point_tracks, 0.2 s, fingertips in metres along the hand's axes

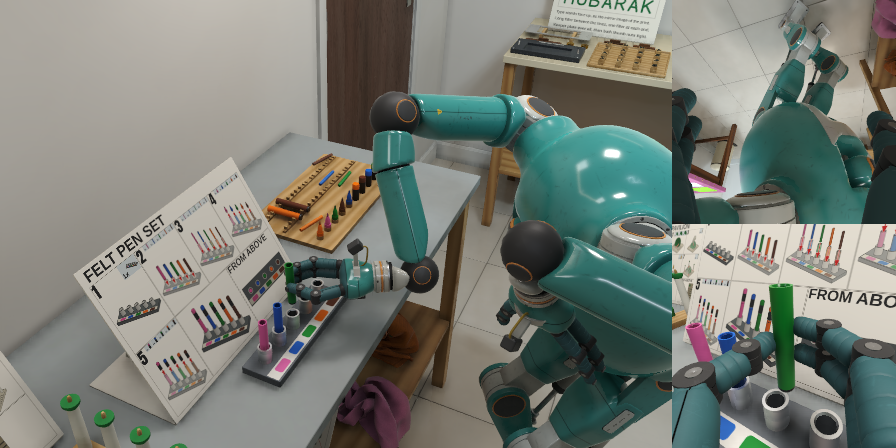R -78 109 1223, -100 7 -3, -6 -57 82, 10, tips 0 -14 145, 12 13 147, -12 13 146. L 305 172 954, 31 60 74, -68 -40 61, 126, tips 0 75 145, 12 -74 147, -12 -74 147. Base. Camera 888, 0 -83 -56
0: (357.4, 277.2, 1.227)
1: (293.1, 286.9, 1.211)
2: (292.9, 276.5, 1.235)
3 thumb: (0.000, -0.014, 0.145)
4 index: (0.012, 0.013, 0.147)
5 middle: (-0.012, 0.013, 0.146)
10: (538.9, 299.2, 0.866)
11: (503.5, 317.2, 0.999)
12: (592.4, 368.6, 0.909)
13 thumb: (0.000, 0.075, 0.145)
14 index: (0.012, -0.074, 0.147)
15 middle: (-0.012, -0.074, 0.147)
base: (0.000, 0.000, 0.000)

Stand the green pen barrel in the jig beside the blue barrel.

0: (357.5, 282.6, 1.224)
1: (292.9, 290.3, 1.210)
2: (292.7, 283.4, 1.227)
3 thumb: (0.000, 0.004, 0.136)
4 index: (0.012, -0.002, 0.140)
5 middle: (-0.012, 0.000, 0.140)
10: (538.8, 298.9, 0.866)
11: (503.3, 317.0, 0.999)
12: (592.3, 368.4, 0.910)
